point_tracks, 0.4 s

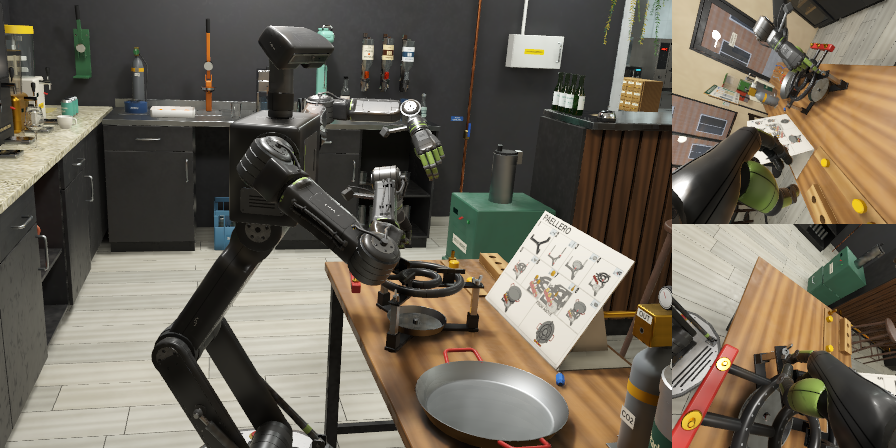R 140 92 1711, 5 100 -4, 22 3 98, 0, tips 33 78 94, 28 110 121, 5 40 64, -10 38 58, -22 38 54. L 297 -153 2060, 37 91 17, 1 -18 98, 26, tips 16 -26 125, 24 -67 125, 6 -67 125, -10 -40 66, -21 -39 60. Base. Camera 734, 5 -96 -28
0: (387.2, 212.1, 1.715)
1: (388.9, 258.9, 1.701)
2: (390.0, 258.7, 1.721)
3: (0.033, 0.078, 0.094)
4: (0.028, 0.110, 0.121)
5: (0.005, 0.040, 0.064)
6: (-0.010, 0.038, 0.058)
7: (-0.022, 0.038, 0.054)
10: (417.4, 137.1, 2.040)
11: (430.2, 172.6, 2.083)
12: (432.1, 174.3, 2.038)
13: (0.016, -0.026, 0.125)
14: (0.024, -0.067, 0.125)
15: (0.006, -0.067, 0.125)
16: (-0.010, -0.040, 0.066)
17: (-0.021, -0.039, 0.060)
base: (0.000, 0.000, 0.000)

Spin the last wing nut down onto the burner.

0: (379.3, 210.5, 1.726)
1: (380.9, 257.0, 1.712)
2: (382.1, 256.8, 1.731)
4: (0.029, 0.110, 0.121)
5: (0.005, 0.040, 0.065)
7: (-0.022, 0.037, 0.055)
10: (417.5, 137.2, 2.041)
11: (430.2, 172.7, 2.084)
12: (432.2, 174.3, 2.038)
13: (0.015, -0.025, 0.124)
14: (0.024, -0.068, 0.125)
15: (0.006, -0.068, 0.126)
16: (-0.010, -0.041, 0.065)
